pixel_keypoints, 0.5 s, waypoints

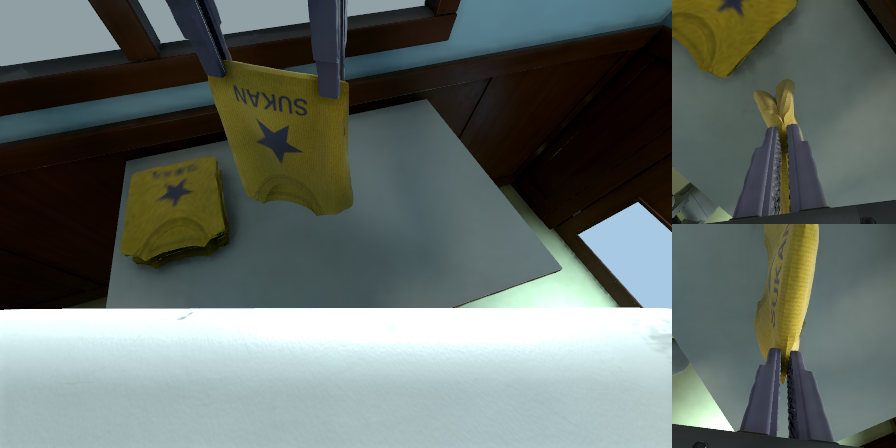R -5 -166 290, 2 45 89, 28 -86 43, 8. L -148 -203 309, 1 45 89, 28 -86 43, 8. Base. Head 0 60. Camera 1255, 0 -50 -87

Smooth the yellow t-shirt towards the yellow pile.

R485098505489294507495275500 L310091495383246500371268493 B500500500
